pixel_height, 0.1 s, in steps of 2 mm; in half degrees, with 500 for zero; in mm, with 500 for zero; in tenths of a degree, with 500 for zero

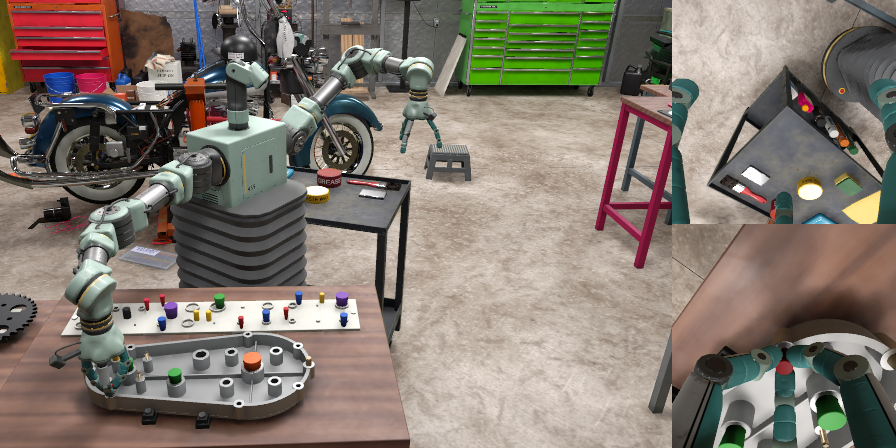R -463 848 995, 0 100 0, -30 0 95, 7, tips 0 -10 146, 9 5 145, -10 7 145. L 275 609 1948, 0 100 0, -56 0 -83, 142, tips 0 82 147, 71 -41 147, -71 -41 147. Base. Camera 1909, 1 42 91, 100 -1 0

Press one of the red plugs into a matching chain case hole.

R108385531500500500493t500499500i500501500m499500500 L414142650500500500500 B500500500
